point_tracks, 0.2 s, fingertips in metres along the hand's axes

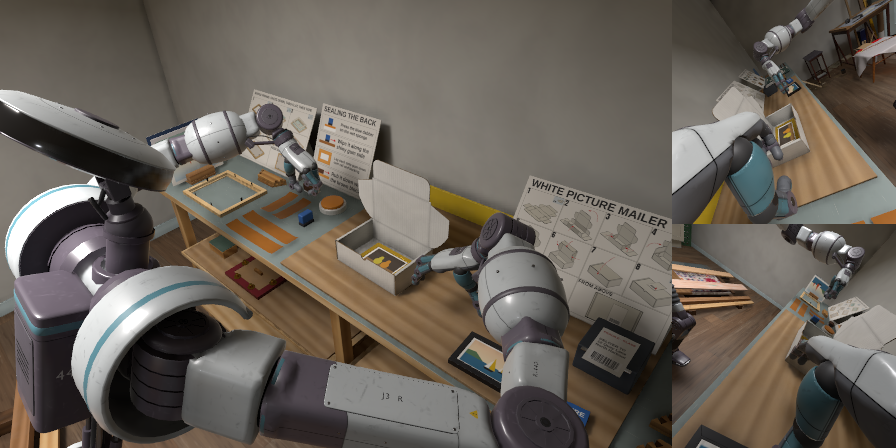R 273 178 1151, 10 82 57, -71 -35 62, 119, tips 21 -33 140, 30 149 141, 6 149 141. L -91 -95 1478, 16 84 52, -77 -23 60, 16, tips 24 -33 133, 26 -84 135, 8 -54 93. Base. Camera 938, -9 -82 -57
0: (449.3, 258.0, 1.083)
1: (472.7, 309.3, 1.108)
2: (423.7, 284.1, 1.194)
3 thumb: (0.021, -0.033, 0.140)
4 index: (0.030, 0.149, 0.141)
5 middle: (0.006, 0.149, 0.141)
10: (298.1, 157.5, 1.416)
11: (301.6, 191.5, 1.489)
12: (309.9, 193.6, 1.468)
13 thumb: (0.024, -0.033, 0.133)
14 index: (0.026, -0.084, 0.135)
15 middle: (0.008, -0.054, 0.093)
base: (0.000, 0.000, 0.000)

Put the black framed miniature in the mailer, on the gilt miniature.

0: (466.0, 272.1, 1.045)
1: (490.1, 324.9, 1.070)
2: (437.7, 298.4, 1.154)
3 thumb: (0.021, -0.034, 0.140)
5 middle: (0.006, 0.149, 0.142)
10: (298.2, 157.7, 1.416)
11: (301.5, 191.7, 1.489)
12: (309.9, 193.9, 1.468)
13 thumb: (0.024, -0.033, 0.134)
14 index: (0.026, -0.083, 0.135)
15 middle: (0.008, -0.054, 0.094)
